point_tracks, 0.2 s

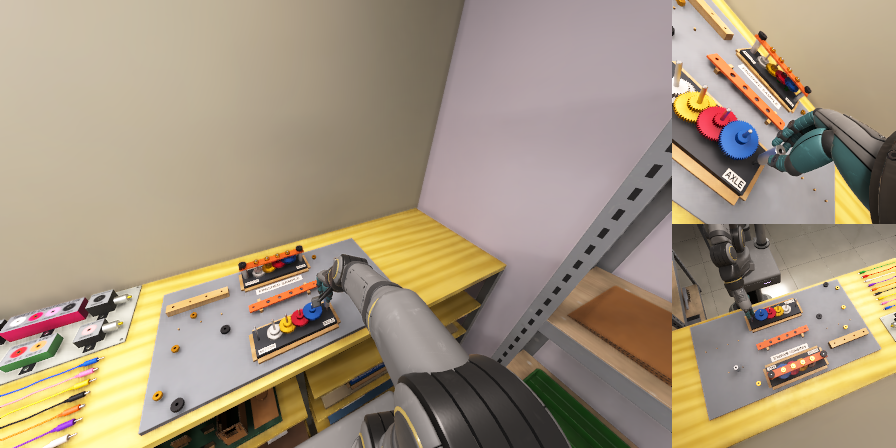R -28 204 636, 0 83 55, -44 -50 75, 10, tips 13 28 105, 21 50 106, 5 51 105. Base. Camera 624, 0 -83 -55
0: (324.0, 264.0, 0.570)
1: (327.3, 298.9, 0.625)
2: (322.9, 291.0, 0.648)
3: (0.013, 0.028, 0.105)
4: (0.021, 0.050, 0.106)
5: (0.005, 0.051, 0.105)
base: (0.000, 0.000, 0.000)

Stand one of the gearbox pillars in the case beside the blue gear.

0: (324.2, 271.1, 0.583)
1: (326.6, 303.2, 0.642)
2: (323.8, 298.0, 0.657)
3: (0.013, 0.033, 0.103)
4: (0.020, 0.048, 0.105)
5: (0.005, 0.048, 0.104)
